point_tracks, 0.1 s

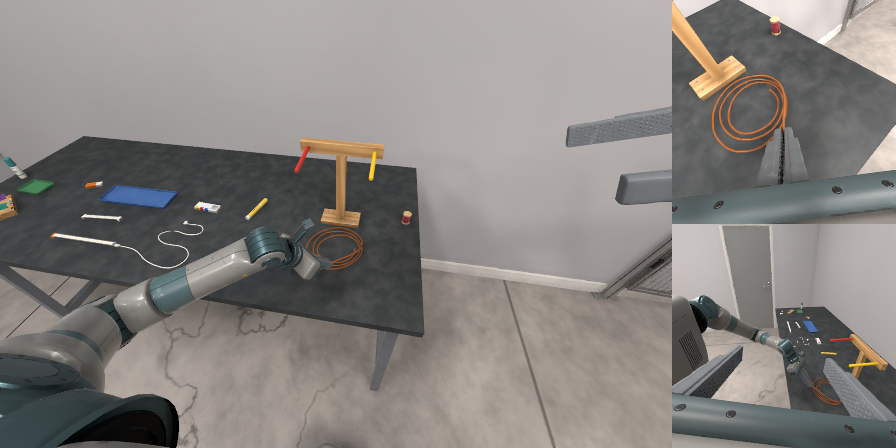R 266 -67 272, -90 5 43, 33 -55 76, 128. L -28 115 790, 46 25 85, 68 51 -52, 4. Camera 1565, 0 -71 -70
0: (800.5, 131.5, 0.221)
1: (642.2, 189.9, 0.216)
2: (577.7, 132.9, 0.329)
10: (302.1, 256.8, 0.688)
11: (328.1, 265.5, 0.784)
12: (322.6, 260.6, 0.796)

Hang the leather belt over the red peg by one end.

0: (800.6, 131.5, 0.221)
1: (642.1, 190.1, 0.216)
2: (577.7, 132.8, 0.329)
10: (294.5, 236.2, 0.649)
11: (322.5, 247.7, 0.746)
12: (317.7, 243.6, 0.756)
